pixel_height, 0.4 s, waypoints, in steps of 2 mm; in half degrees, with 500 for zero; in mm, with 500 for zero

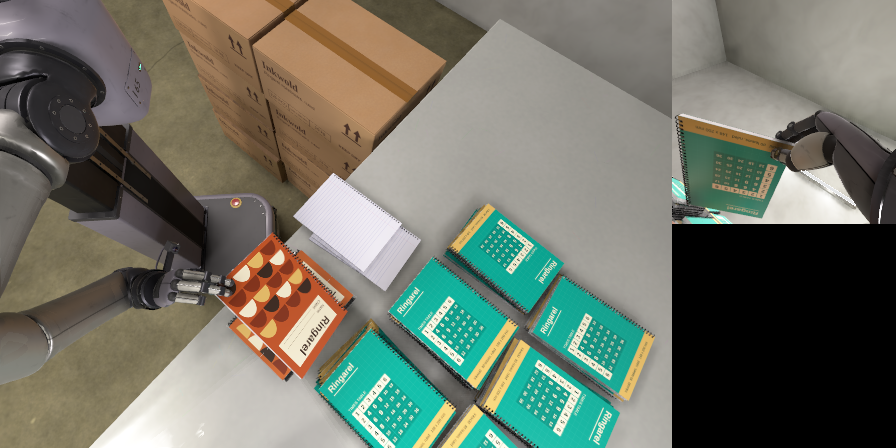R -159 531 82, 98 16 -12, 16 -99 -2, 0, tips 12 36 104, 21 47 106, 5 49 106, -8 36 47. Camera 1575, 2 94 34, 100 -3 0

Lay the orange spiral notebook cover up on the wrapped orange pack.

R228296482500498501500t506530482i495481491m499480487r500500500
